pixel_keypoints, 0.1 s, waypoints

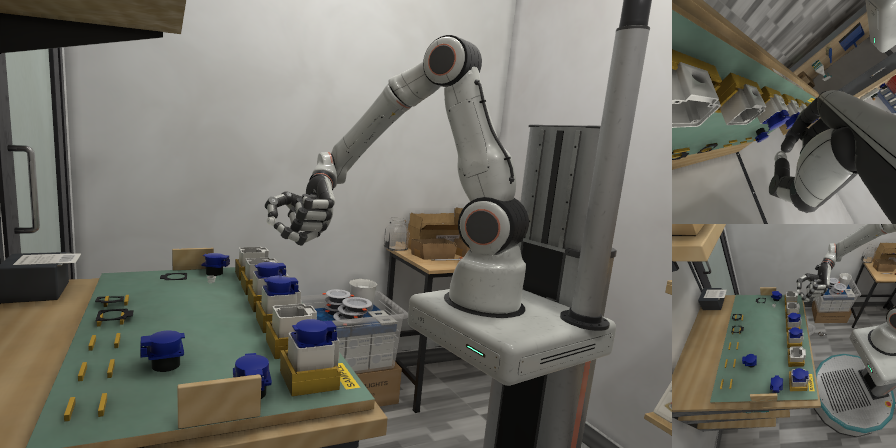R -142 -7 1038, -73 12 -67, 51 74 -44, 4, tips 24 48 155, 26 82 157, 9 64 89, -15 60 80, -31 60 72. Base. Camera 380, 5 -98 -19

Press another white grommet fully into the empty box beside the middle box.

R490487501444499515448504514t501507497i501494497m500499500r500499500l501500500 B500500500
